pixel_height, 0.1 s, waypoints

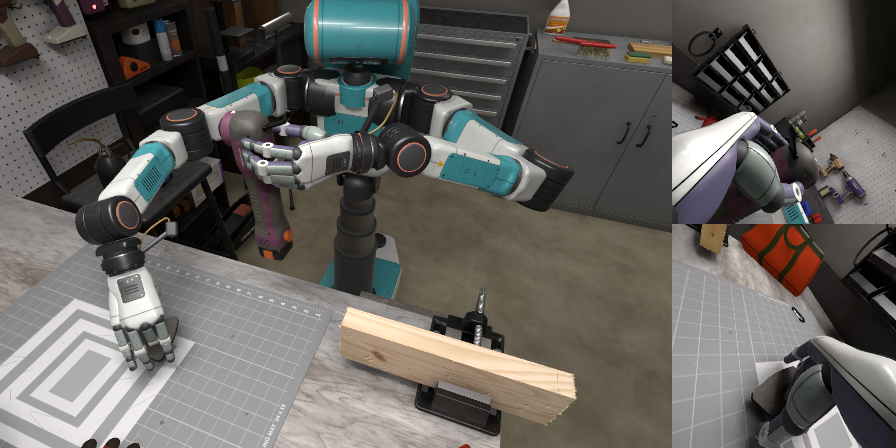R -305 605 408, 1 100 0, 45 0 -89, 58, tips 16 -5 122, 21 99 120, 5 36 105, -13 101 120, -32 109 93. L -108 280 530, -92 -8 39, 40 0 92, 51, tips 14 -14 122, 20 -80 123, 3 -81 123, -13 -82 120, -29 -77 107. Camera 634, 1 64 76, 100 -1 0

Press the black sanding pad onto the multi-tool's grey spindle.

R162336021500500500501t500500500i500500500m500500500r500500500l500500500 L262134357500499500486t505463487i500521497m501516496r501506499l500501500
